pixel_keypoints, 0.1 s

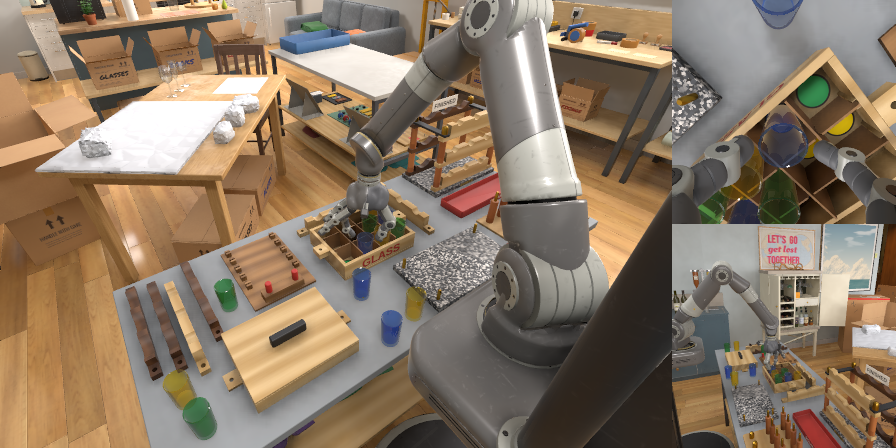R 84 26 1064, 0 78 62, -98 -13 16, 56, tips 0 -41 175, 30 121 160, 0 39 178, -30 120 161. Base. Camera 784, -3 -79 -62

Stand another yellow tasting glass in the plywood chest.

R526456478539512479510506480t500499500i500503497m500499500r500504496 B500500500
